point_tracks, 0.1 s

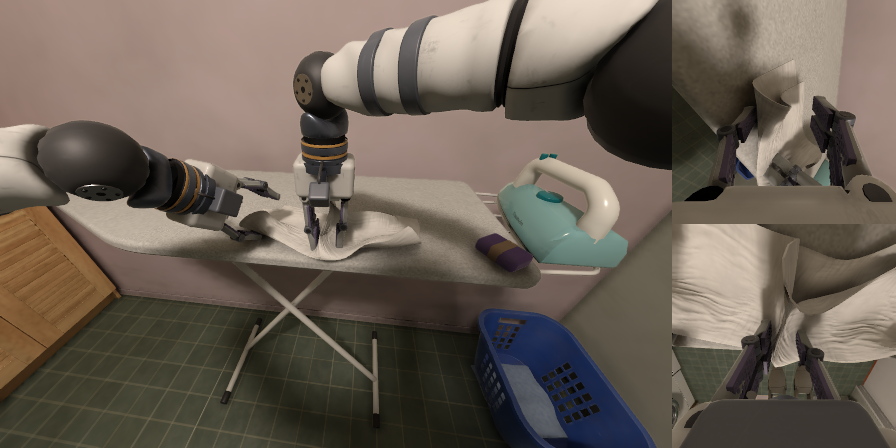R -16 26 399, 0 82 58, 100 4 -5, 29. L -143 -18 420, 31 16 94, 28 -96 7, 70. Camera 1151, 0 -82 -57
0: (324.5, 174.4, 0.329)
1: (312.5, 237.3, 0.400)
2: (340.2, 238.4, 0.398)
10: (203.5, 195.4, 0.307)
11: (265.8, 190.4, 0.423)
12: (251.1, 236.4, 0.416)

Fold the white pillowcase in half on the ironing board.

0: (324.9, 175.5, 0.331)
1: (313.2, 238.0, 0.402)
2: (340.3, 239.0, 0.399)
10: (204.4, 196.2, 0.309)
11: (262.9, 201.0, 0.424)
12: (254.8, 226.5, 0.420)
